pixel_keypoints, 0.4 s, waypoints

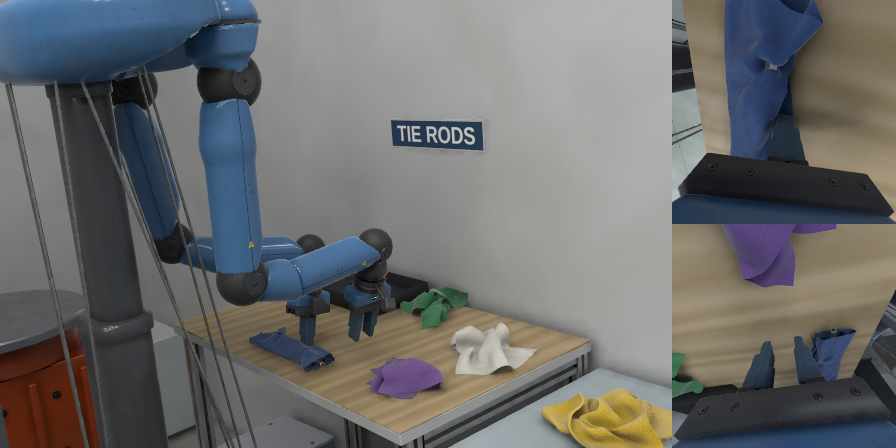R 56 241 1746, -11 87 47, -80 21 -57, 30. L -69 283 1861, -4 99 11, 80 -4 60, 0. Base. Camera 1544, -9 -97 -22

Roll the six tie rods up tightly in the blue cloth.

R531592500 L473602501479673505465677499 B500500500
